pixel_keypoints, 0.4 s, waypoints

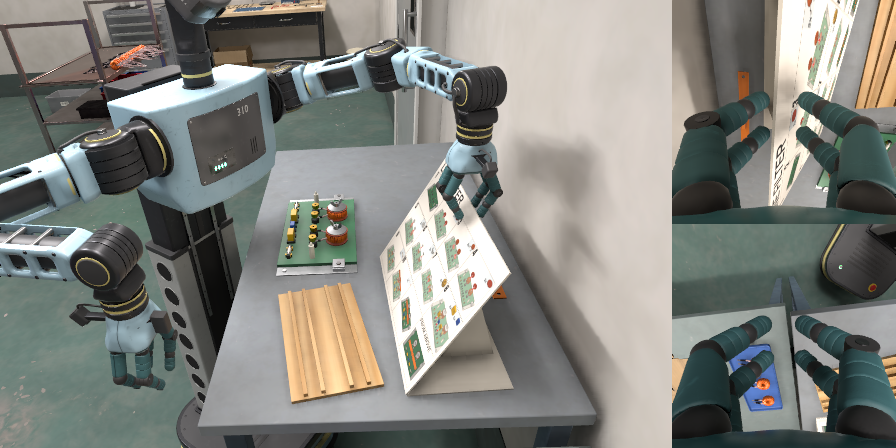R -283 229 734, 6 85 53, 12 -53 84, 19, tips 19 -18 131, 19 17 131, -19 18 131, -19 -18 131. L 244 -33 888, 6 85 53, -99 11 -6, 24, tips 19 20 131, 19 -20 131, -19 -21 131, -19 20 131. Base. Camera 713, -6 -85 -53

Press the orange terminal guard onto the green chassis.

R295633500t500501500i500500500m500499500r500500500 L638350478621444480641442479t500499500i500501500m500503500r500499500 B500500500
